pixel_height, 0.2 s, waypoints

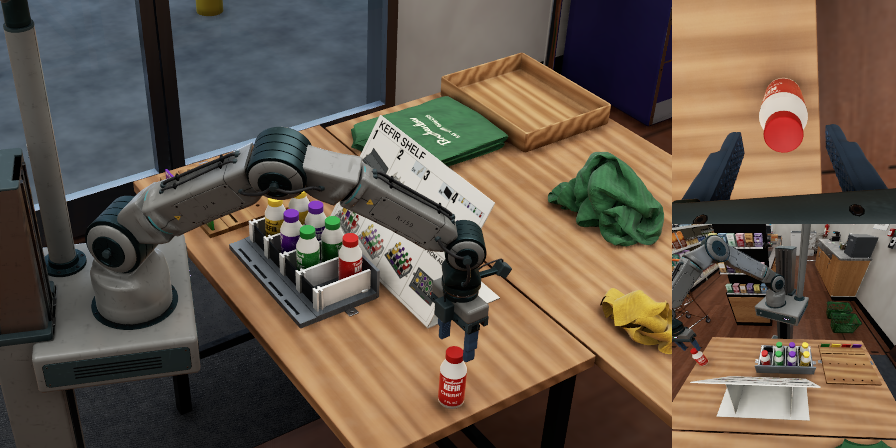R 218 1305 1467, 0 100 0, 52 0 -85, 64. Base. Camera 1438, 0 58 82, 100 0 0

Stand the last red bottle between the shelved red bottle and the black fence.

R455347121500500500488 B500500500
